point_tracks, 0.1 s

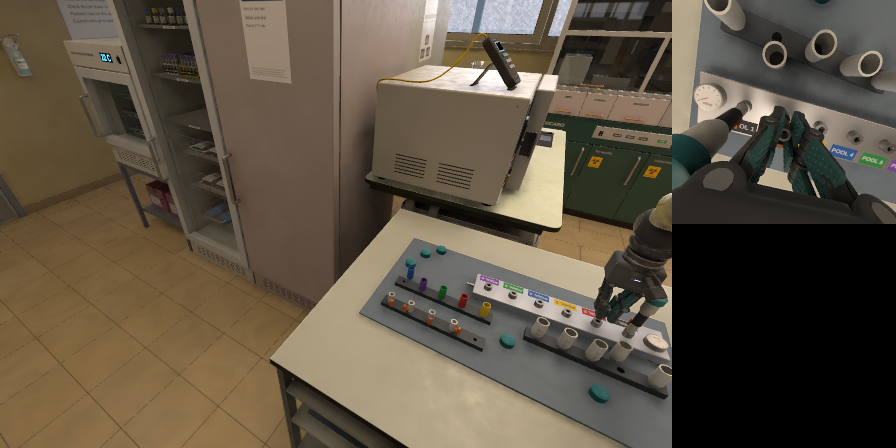R 637 200 737, 0 83 56, -87 -28 41, 11. Base. Camera 672, 0 -83 -56
0: (633.0, 270.1, 0.669)
1: (613.7, 310.4, 0.731)
2: (597.8, 305.4, 0.743)
base: (0.000, 0.000, 0.000)

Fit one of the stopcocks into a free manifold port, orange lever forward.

0: (632.2, 270.6, 0.672)
1: (610.6, 310.2, 0.734)
2: (600.2, 306.9, 0.743)
